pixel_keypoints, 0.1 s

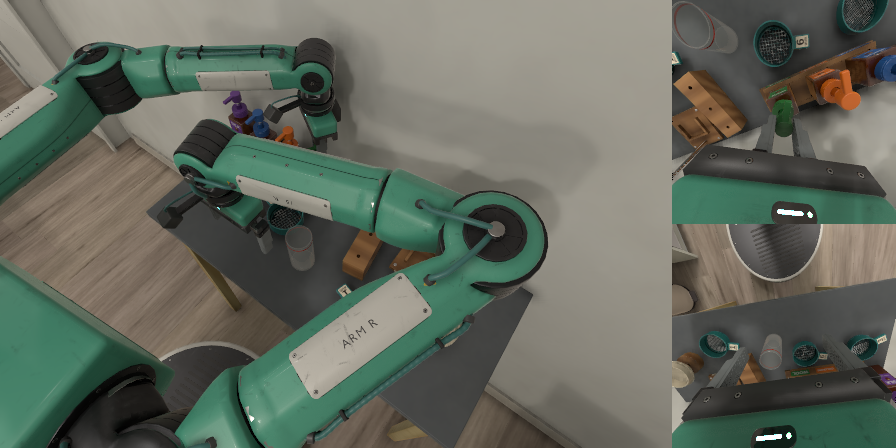R -172 9 707, 0 50 87, -81 -51 30, 110. L -37 -167 851, 0 50 87, -34 -81 47, 24. Base. Camera 1617, 0 -51 -86

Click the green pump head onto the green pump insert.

R389450501432534500380479500 L480324503479378499485393506 B500500500
